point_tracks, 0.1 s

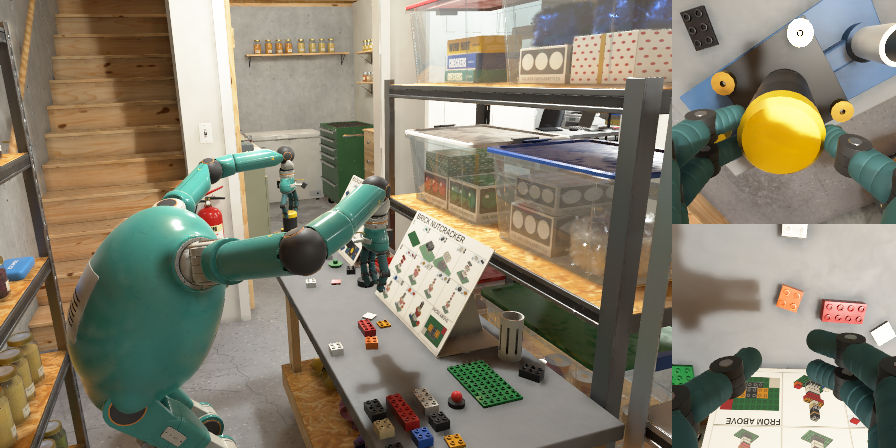R 99 145 1300, 3 96 29, -38 -25 89, 30, tips 0 -24 146, 12 23 147, -12 23 146. L -186 -44 2086, 4 95 29, -30 29 -91, 48, tips 0 32 144, 12 -33 146, -12 -33 146. Base. Camera 683, -3 -96 -27
0: (374.3, 235.6, 1.266)
1: (379.3, 284.9, 1.278)
2: (370.2, 277.8, 1.323)
3: (0.000, -0.024, 0.146)
4: (0.012, 0.023, 0.147)
5: (-0.012, 0.023, 0.146)
10: (286.4, 182.7, 2.050)
11: (285.3, 214.4, 2.055)
12: (291.7, 209.7, 2.117)
13: (0.000, 0.032, 0.144)
14: (0.012, -0.033, 0.146)
15: (-0.012, -0.033, 0.146)
base: (0.000, 0.000, 0.000)

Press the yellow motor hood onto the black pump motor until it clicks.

0: (374.5, 235.2, 1.267)
1: (379.5, 284.4, 1.279)
2: (370.5, 277.4, 1.324)
10: (286.6, 182.4, 2.052)
11: (285.9, 213.5, 2.062)
12: (291.0, 209.9, 2.111)
13: (0.000, 0.000, 0.132)
14: (0.012, -0.006, 0.139)
15: (-0.012, -0.006, 0.139)
